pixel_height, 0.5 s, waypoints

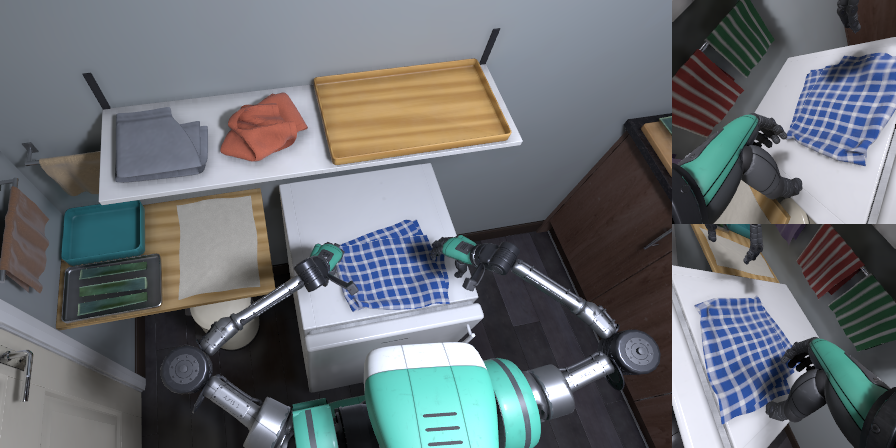R 360 1203 516, 1 100 1, -71 0 70, 65, tips 15 7 125, 21 87 126, 4 87 126, -13 87 122, -27 89 109. L 35 1203 495, 0 100 1, -40 1 -92, 65, tips 15 -7 124, 21 -86 125, 4 -87 125, -12 -87 122, -28 -89 109. Base. Camera 1360, 4 88 47, 100 -4 0

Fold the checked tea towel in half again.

R447263158500503500497t500502500i500498500m500497500r500497500l500500500 L330270157500497500501t500500500i500500500m500500500r500500500l500500500 B500500500
